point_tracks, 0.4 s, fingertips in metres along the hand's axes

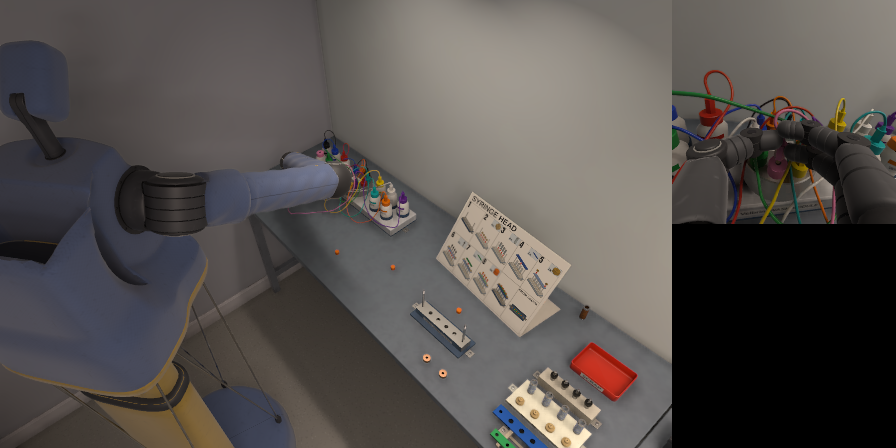R 39 -224 2019, 90 -21 37, 43 51 -75, 0, tips 0 -13 162, 15 1 159, -15 11 162. Base. Camera 1402, -10 -71 -70
0: (318.4, 175.8, 1.974)
1: (342.9, 170.1, 2.027)
2: (345.0, 172.0, 2.012)
3 thumb: (0.000, -0.013, 0.162)
4 index: (0.015, 0.001, 0.159)
5 middle: (-0.015, 0.011, 0.162)
base: (0.000, 0.000, 0.000)

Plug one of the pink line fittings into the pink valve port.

0: (318.9, 177.5, 1.980)
1: (343.3, 171.8, 2.032)
2: (345.3, 173.8, 2.017)
3 thumb: (0.000, 0.013, 0.141)
4 index: (0.015, -0.012, 0.149)
5 middle: (-0.015, -0.012, 0.148)
